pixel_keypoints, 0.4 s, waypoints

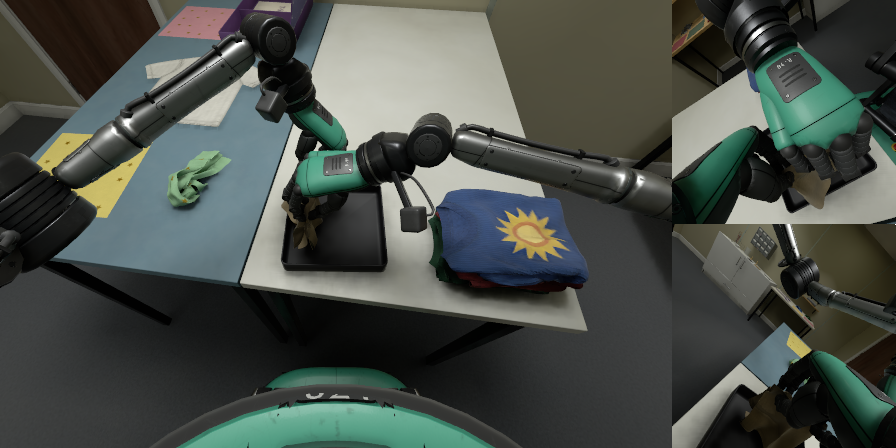R -46 -16 470, -30 46 84, -95 -16 -26, 0, tips 15 40 122, 21 55 124, 4 56 124, -13 53 121, -27 55 110. L -41 -88 517, -29 58 76, -96 -15 -25, 0, tips 16 -39 123, 21 -54 125, 4 -54 125, -13 -49 122, -28 -51 110. Base. Head 0 51. Camera 1298, 0 -54 -84

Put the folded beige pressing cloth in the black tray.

R511437556491499541482495544t501505499i500496499m501498500r500500500l500499500 L513364552485439542496442542t500491497i500505498m500502500r500500500l500500500 B500500500 E501500
